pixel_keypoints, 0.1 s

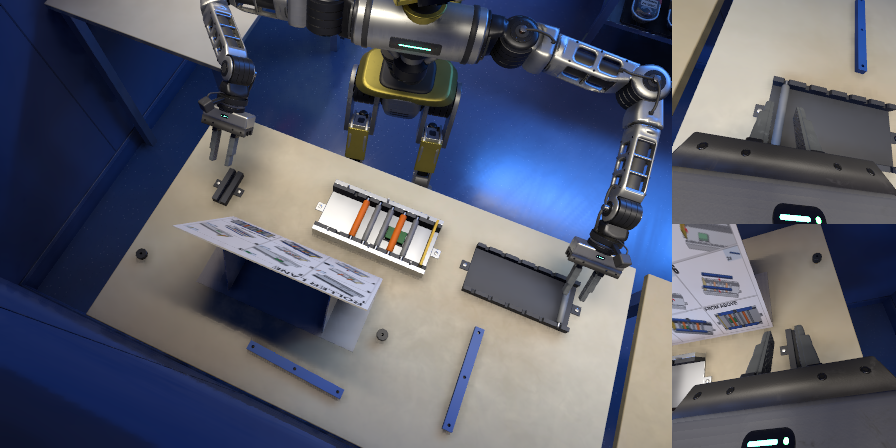R -276 -159 1130, -28 88 38, -93 -35 14, 30. L 556 159 1094, -28 87 39, -92 -37 15, 29. Base. Camera 1979, 1 -40 -92

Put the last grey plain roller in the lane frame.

R394328500 L758544512722601512742613512 B500500500
